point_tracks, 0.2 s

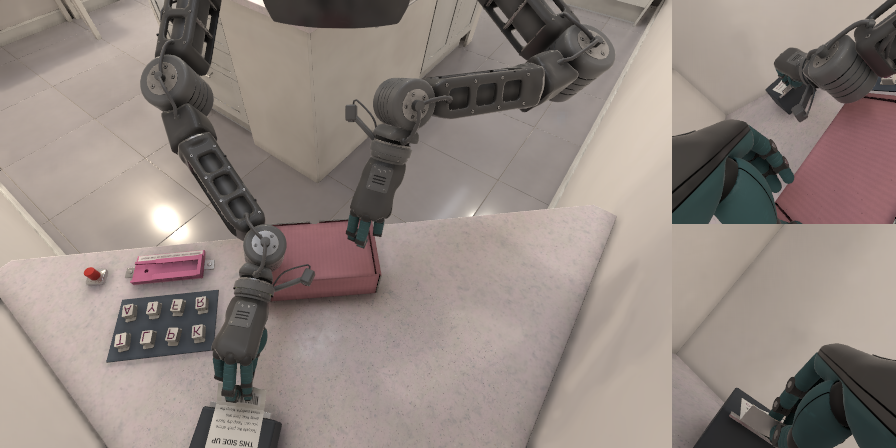R -143 257 508, -12 97 23, -11 21 -97, 0, tips 15 39 123, 24 50 125, 6 53 124, -10 43 56. L 51 4 605, 0 56 83, 35 -78 53, 36, tips 14 -21 124, 24 -73 125, 6 -73 125, -10 -41 66. Base. Camera 666, 0 -55 -83
0: (247.2, 319.3, 0.481)
1: (245.1, 384.7, 0.518)
2: (240.1, 393.7, 0.499)
3: (0.015, 0.039, 0.123)
4: (0.024, 0.050, 0.125)
5: (0.006, 0.053, 0.124)
6: (-0.010, 0.043, 0.056)
10: (368.0, 181.8, 0.506)
11: (367.4, 213.6, 0.620)
12: (358.1, 237.4, 0.590)
13: (0.014, -0.021, 0.124)
14: (0.024, -0.073, 0.125)
15: (0.006, -0.073, 0.125)
16: (-0.010, -0.041, 0.066)
base: (0.000, 0.000, 0.000)

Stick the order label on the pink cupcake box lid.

0: (243.9, 304.2, 0.458)
1: (242.2, 373.3, 0.496)
2: (236.9, 382.5, 0.476)
3: (0.016, 0.043, 0.122)
4: (0.023, 0.047, 0.124)
5: (0.006, 0.052, 0.124)
6: (-0.010, 0.042, 0.056)
10: (367.7, 181.8, 0.506)
11: (367.2, 213.6, 0.620)
12: (357.8, 237.4, 0.590)
13: (0.015, -0.021, 0.124)
